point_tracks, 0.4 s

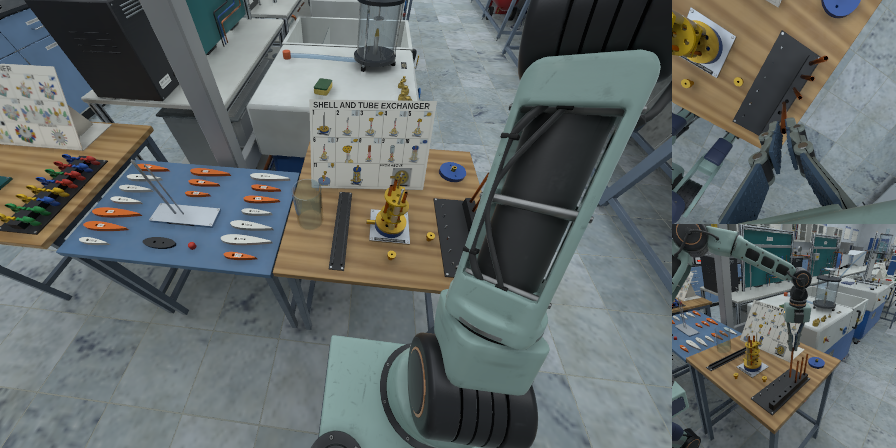R 440 -113 623, 0 58 81, 76 -53 37, 8. Base. Camera 704, 0 -59 -81
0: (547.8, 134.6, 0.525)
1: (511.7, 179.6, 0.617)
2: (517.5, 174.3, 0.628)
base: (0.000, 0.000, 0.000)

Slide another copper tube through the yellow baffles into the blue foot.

0: (530.3, 100.1, 0.472)
1: (495.1, 154.5, 0.565)
2: (499.1, 150.4, 0.574)
